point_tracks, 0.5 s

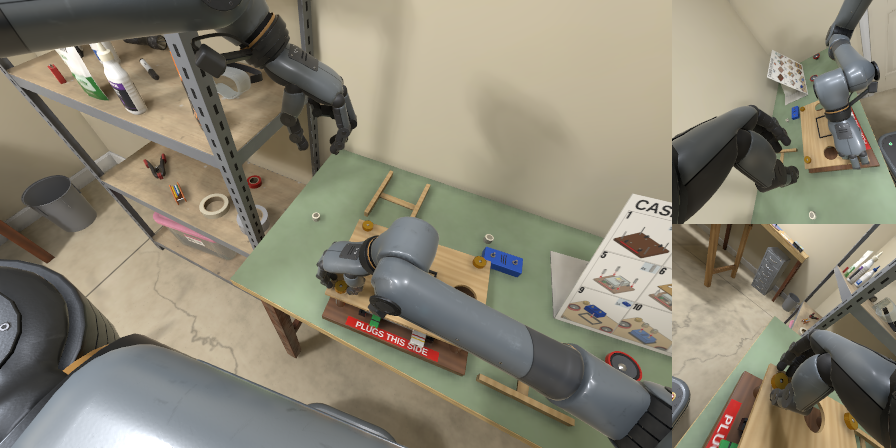R 10 123 608, 2 60 80, -87 -38 31, 29, tips 17 24 123, 26 69 125, 6 69 124, -13 40 65. L -26 -127 465, 0 60 80, -100 0 0, 32, tips 17 -22 123, 26 -71 125, 6 -71 125, -13 -40 66. Base. Camera 1493, 0 -60 -80
0: (339.2, 252.5, 0.513)
1: (350.3, 288.9, 0.601)
2: (329.3, 278.4, 0.616)
3: (0.017, 0.024, 0.123)
4: (0.026, 0.069, 0.125)
5: (0.006, 0.069, 0.124)
6: (-0.013, 0.040, 0.065)
10: (313.9, 60.5, 0.369)
11: (301.1, 140.7, 0.465)
12: (334.9, 140.7, 0.465)
13: (0.017, -0.022, 0.123)
14: (0.026, -0.071, 0.125)
15: (0.006, -0.071, 0.125)
16: (-0.013, -0.040, 0.066)
base: (0.000, 0.000, 0.000)

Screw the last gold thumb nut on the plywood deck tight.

0: (339.4, 253.0, 0.514)
1: (349.4, 278.1, 0.617)
2: (329.4, 290.3, 0.602)
4: (0.025, 0.068, 0.125)
5: (0.006, 0.070, 0.124)
6: (-0.013, 0.040, 0.067)
10: (313.9, 60.4, 0.369)
11: (301.1, 140.6, 0.465)
12: (334.8, 140.7, 0.465)
15: (0.006, -0.071, 0.124)
